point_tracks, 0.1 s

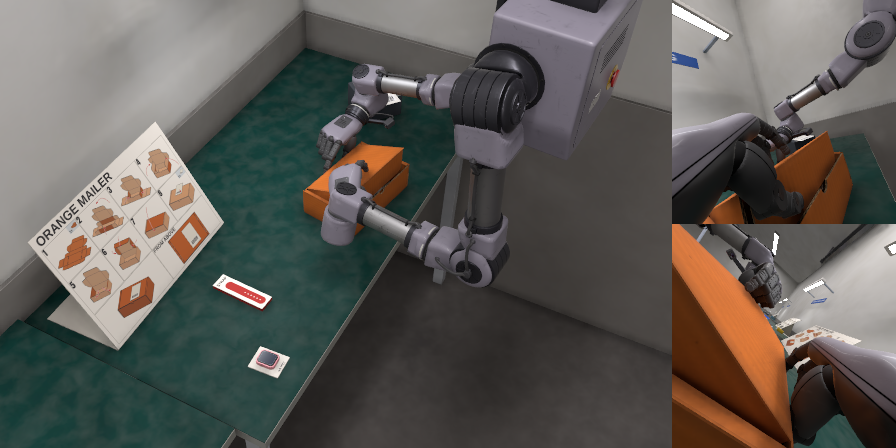R -9 -144 1960, -31 89 33, -53 13 -84, 45, tips 15 5 124, 24 87 125, 5 43 74, -11 40 66, -27 38 59. L 67 -98 1818, 33 3 95, 17 98 -9, 33, tips 14 -13 124, 23 -79 126, 5 -43 75, -11 -40 66, -27 -38 59. Base. Camera 2112, 0 -70 -71
0: (346.0, 123.5, 1.920)
1: (338.2, 166.3, 1.987)
2: (324.7, 168.0, 1.933)
3: (0.015, 0.005, 0.124)
4: (0.024, 0.087, 0.125)
5: (0.005, 0.043, 0.074)
6: (-0.011, 0.040, 0.066)
7: (-0.027, 0.038, 0.059)
10: (347.4, 177.6, 1.704)
11: (365.0, 192.7, 1.816)
12: (361.2, 170.9, 1.820)
13: (0.014, -0.013, 0.124)
14: (0.023, -0.079, 0.126)
15: (0.005, -0.043, 0.075)
16: (-0.011, -0.040, 0.066)
17: (-0.027, -0.038, 0.059)
base: (0.000, 0.000, 0.000)

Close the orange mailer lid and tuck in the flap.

0: (346.2, 123.6, 1.920)
1: (338.3, 166.4, 1.987)
2: (324.9, 168.2, 1.933)
4: (0.024, 0.087, 0.126)
5: (0.005, 0.044, 0.074)
6: (-0.012, 0.041, 0.065)
10: (352.4, 181.0, 1.699)
11: (369.6, 195.5, 1.811)
12: (366.0, 174.4, 1.815)
13: (0.011, -0.015, 0.124)
14: (0.023, -0.078, 0.126)
16: (-0.011, -0.039, 0.066)
